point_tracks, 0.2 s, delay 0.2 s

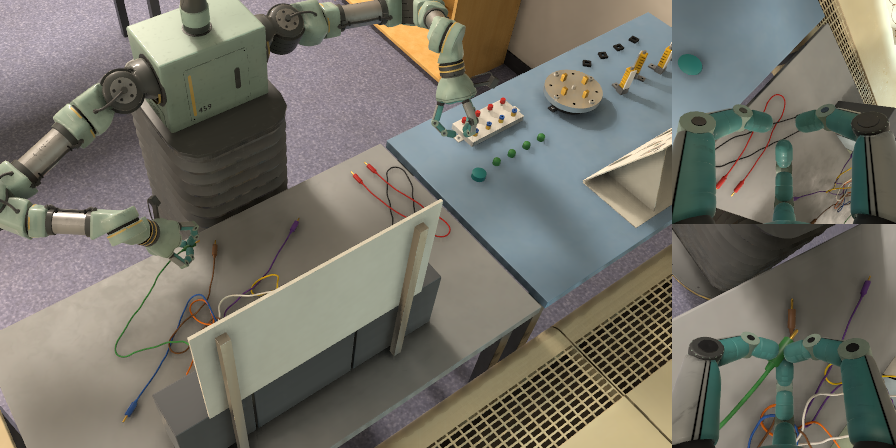R -349 52 1710, 42 20 88, 88 16 -45, 9, tips 0 -14 132, 8 4 131, -11 7 133. L 307 -215 1730, 22 91 36, 39 26 -89, 26, tips 0 21 133, 18 -10 133, -18 -11 133. Base. Camera 2317, 3 -61 -79
0: (157.5, 235.4, 1.604)
1: (185.0, 243.8, 1.717)
2: (194.3, 245.9, 1.704)
3: (0.000, -0.014, 0.132)
4: (0.008, 0.004, 0.131)
5: (-0.011, 0.007, 0.133)
10: (453.8, 86.0, 1.687)
11: (466.7, 135.7, 1.710)
12: (456.4, 132.9, 1.751)
13: (0.000, 0.021, 0.133)
14: (0.018, -0.010, 0.133)
15: (-0.018, -0.011, 0.133)
base: (0.000, 0.000, 0.000)

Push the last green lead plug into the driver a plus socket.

0: (160.4, 235.9, 1.569)
1: (195.7, 250.2, 1.669)
2: (200.5, 253.5, 1.656)
3: (0.000, -0.007, 0.127)
5: (-0.004, -0.002, 0.126)
10: (453.9, 86.1, 1.688)
11: (466.9, 135.9, 1.710)
12: (456.4, 133.1, 1.751)
13: (0.000, 0.021, 0.132)
